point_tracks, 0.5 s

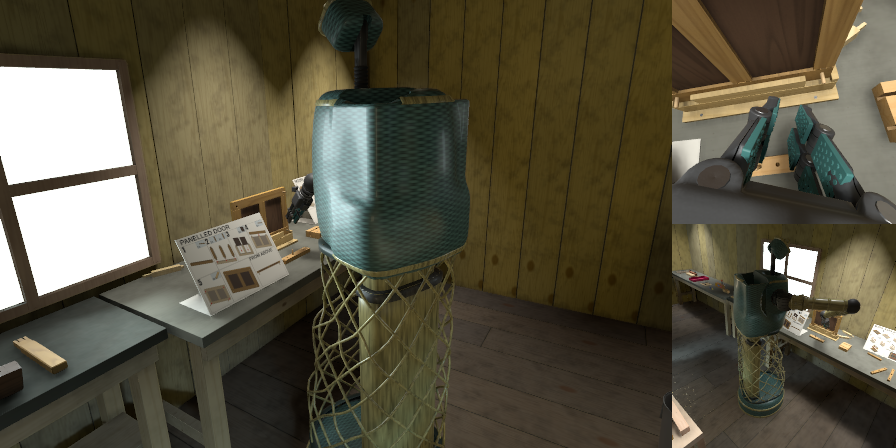R -215 -31 2037, -47 69 54, 79 7 60, 22. Base. Camera 738, -4 -96 -29
0: (301.7, 198.8, 1.972)
1: (287.5, 216.3, 2.025)
2: (294.9, 216.9, 2.050)
base: (0.000, 0.000, 0.000)

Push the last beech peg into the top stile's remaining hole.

0: (298.1, 201.3, 1.973)
1: (286.8, 222.7, 2.009)
2: (294.9, 224.1, 2.026)
